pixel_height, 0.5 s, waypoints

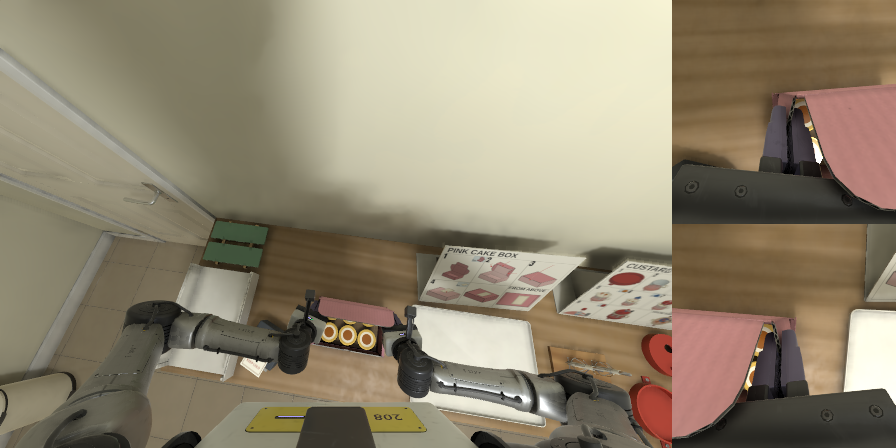R 174 740 -29, -3 82 58, 100 -2 8, 2. L -62 739 8, 21 82 54, 92 2 -39, 2. Base. Head 0 69. Camera 932, 0 93 36, 100 0 0

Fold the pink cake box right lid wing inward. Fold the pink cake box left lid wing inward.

R388329179524530502498 L316316179522469491498 B500500500
